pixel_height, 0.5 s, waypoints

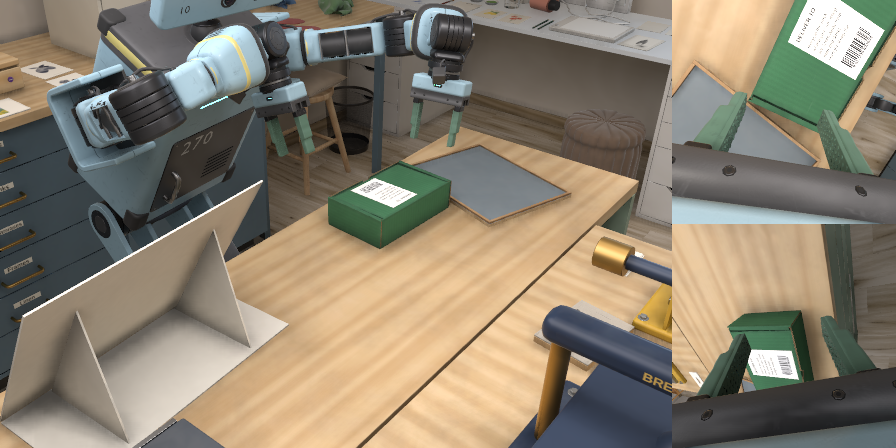R -80 632 1336, 28 93 -25, -68 38 63, 70. L 198 646 1419, -13 97 -22, -87 -1 49, 70. Base. Camera 808, 0 52 86, 100 0 0

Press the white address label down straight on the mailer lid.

R294147176500500500500 L457124181501501499500 B500500500
